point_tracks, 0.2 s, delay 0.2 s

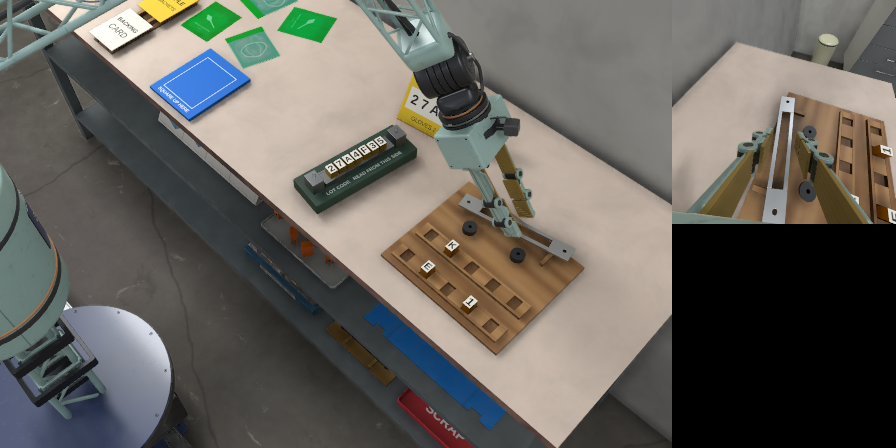R 344 -15 1353, 48 73 48, -58 68 -45, 44. Base. Camera 1986, -3 -57 -82
0: (491.5, 166.7, 1.295)
1: (522.9, 204.1, 1.367)
2: (507.5, 226.5, 1.338)
base: (0.000, 0.000, 0.000)

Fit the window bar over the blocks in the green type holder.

0: (490.4, 170.3, 1.306)
1: (519.9, 210.2, 1.373)
2: (508.4, 226.9, 1.351)
